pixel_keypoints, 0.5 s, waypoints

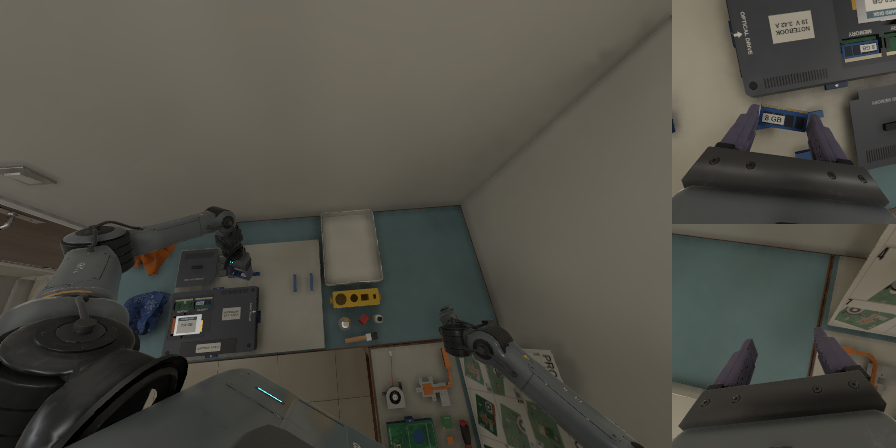R 400 328 771, 43 16 89, 42 84 -35, 80. L -381 198 910, -10 72 69, -96 -24 11, 67. Base. Head 25 68. Camera 1015, 0 -38 -93

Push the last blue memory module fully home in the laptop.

R618656500 L386562471384571492394592478 B500500500
